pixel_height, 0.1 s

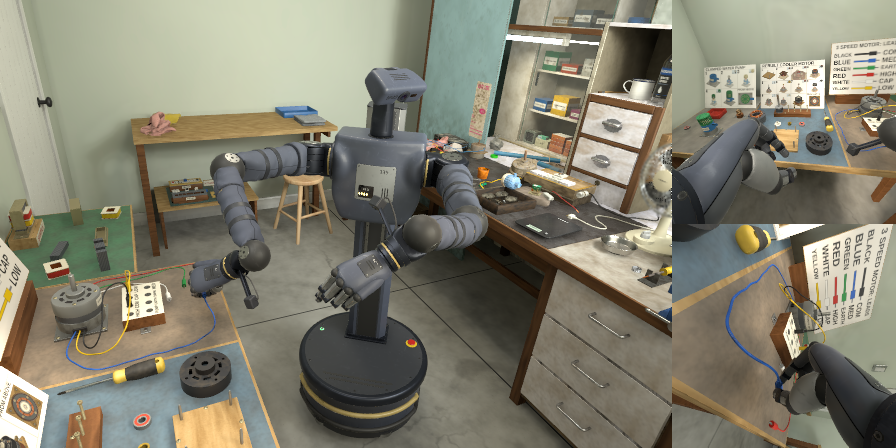R -312 671 946, -27 78 57, -93 -6 -36, 1, tips 15 35 124, 16 57 126, 7 45 63, -10 43 56, -22 42 51. L 2 505 722, -52 82 25, 64 18 75, 8, tips 15 -30 125, 15 -62 125, 6 -44 74, -10 -40 66, -21 -39 60. Base. Camera 722, 2 43 90, 100 -4 0

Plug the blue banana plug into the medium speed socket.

R195288061482503496499t502511497i502489496m500500500r500500501l501500500 L325294217t500500499i500499500m500501500r500500500l500500500 B500500500
